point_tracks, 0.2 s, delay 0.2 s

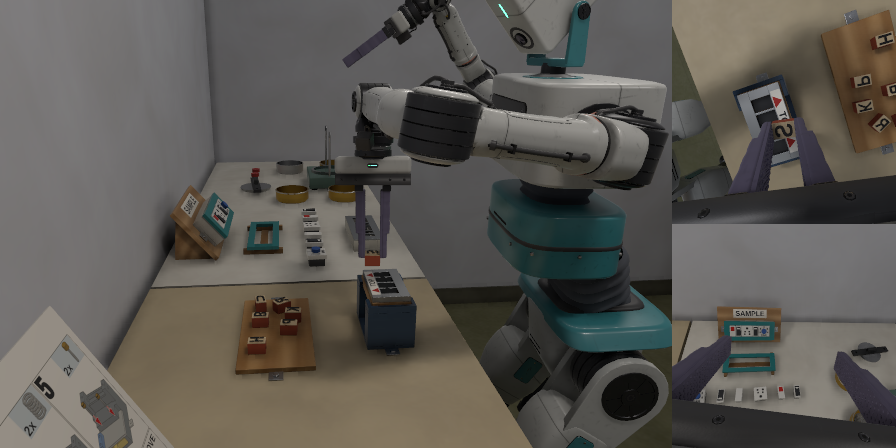R 38 -422 1389, -81 53 26, 9 -33 94, 128. L 65 47 961, 1 99 17, -100 -1 8, 26. Base. Camera 505, 0 -95 -31
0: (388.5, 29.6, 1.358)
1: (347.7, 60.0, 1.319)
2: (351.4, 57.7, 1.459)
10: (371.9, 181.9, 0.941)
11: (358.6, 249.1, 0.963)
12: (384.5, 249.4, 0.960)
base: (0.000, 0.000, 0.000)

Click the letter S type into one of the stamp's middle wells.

0: (388.6, 29.5, 1.358)
1: (347.8, 59.9, 1.319)
2: (351.5, 57.6, 1.459)
10: (378.5, 182.5, 0.952)
11: (369.4, 249.4, 0.971)
12: (388.2, 249.1, 0.971)
